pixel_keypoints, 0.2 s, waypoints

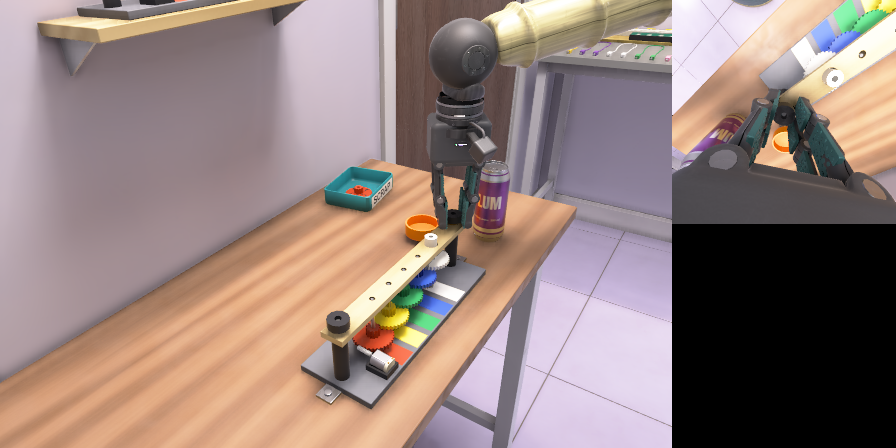R 178 -20 775, 6 86 50, -100 4 6, 23. Camera 488, -6 -86 -50

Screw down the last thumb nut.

R620367499621481495609477503
